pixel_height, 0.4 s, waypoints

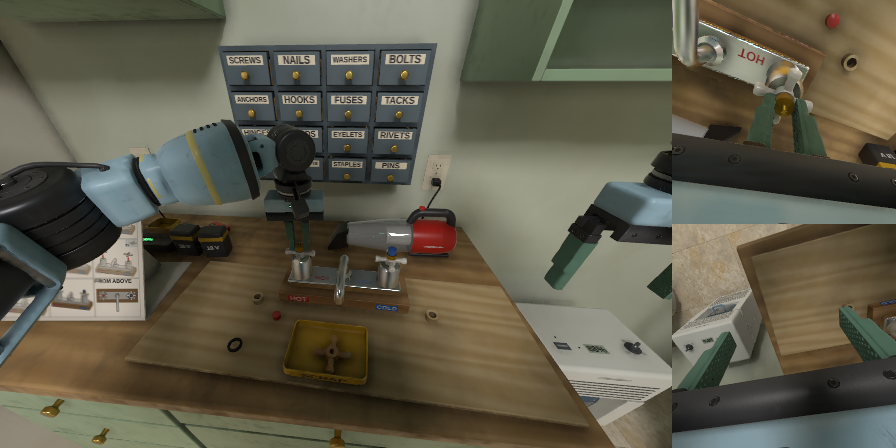R 340 209 195, 0 100 -1, -99 0 12, 110. L -81 305 398, -1 100 0, -100 -1 -4, 20. Base. Head 7 32. Camera 454, 0 54 84, 100 0 0

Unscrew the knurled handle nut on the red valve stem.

R609281244500500500500 L298243149501396500480 B500500500 E500500
